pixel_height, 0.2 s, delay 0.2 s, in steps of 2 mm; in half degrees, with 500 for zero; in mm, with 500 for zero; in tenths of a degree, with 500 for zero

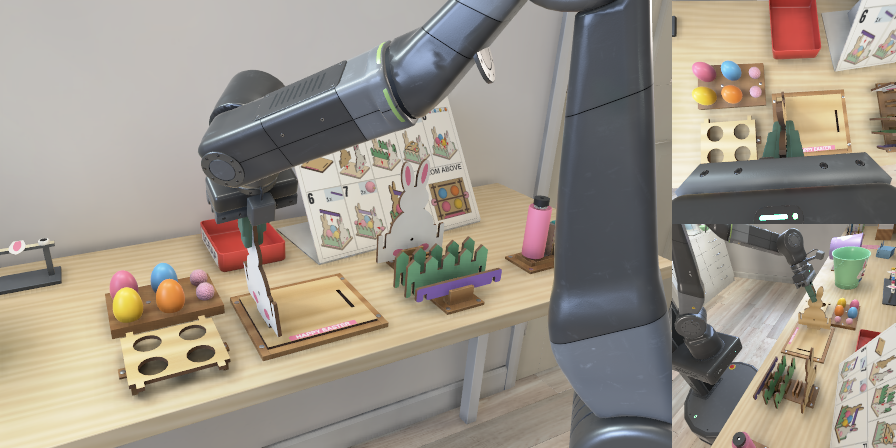R -118 332 711, -11 89 43, 90 -9 43, 6. Base. Camera 1269, 0 40 92, 100 -1 0

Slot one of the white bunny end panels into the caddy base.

R258239465497501506494 B500500500
